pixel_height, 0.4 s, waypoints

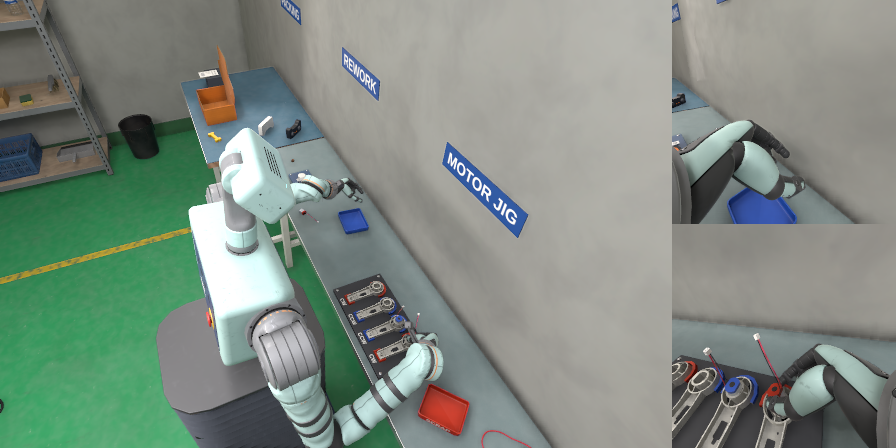R 215 1026 600, -42 68 60, 91 27 33, 8, tips 12 24 104, 13 51 105, 6 37 54. L 82 918 1077, 79 61 -9, -11 1 -99, 18, tips 12 -18 105, 13 -61 106, 5 -37 62. Base. Camera 1080, 0 70 71, 100 0 0

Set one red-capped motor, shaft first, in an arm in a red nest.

R412335054520495497492t501507499i501494498m500500500 L359195162500500500501t500500500i500500500m500500500 B500500500
